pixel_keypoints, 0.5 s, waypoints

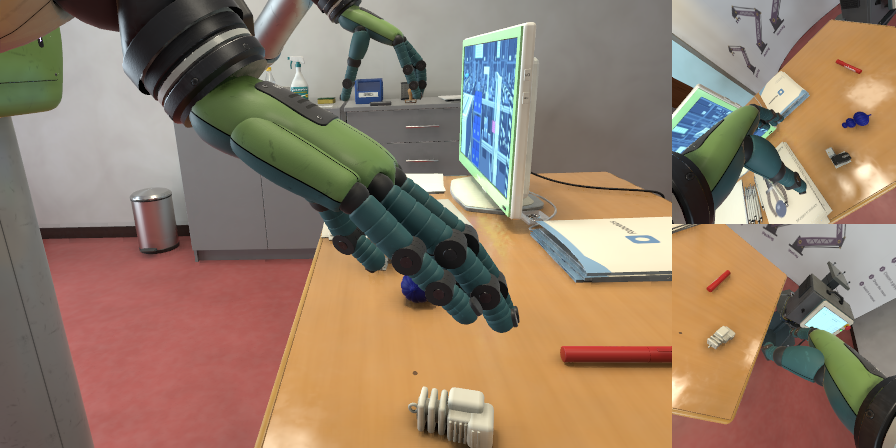R 3 47 292, 5 95 31, 98 2 -21, 56, tips 56 62 107, 24 127 113, 4 140 114, -16 136 106, -36 117 92. L 73 -212 782, 5 95 31, -98 -2 21, 96, tips 15 12 123, 21 -106 124, 4 -106 125, -13 -107 122, -28 -104 102. Camera 333, -5 -95 -31

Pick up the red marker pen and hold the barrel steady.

R557379730518619695613621711t529507476i501504497m500499500r500500500l497507492
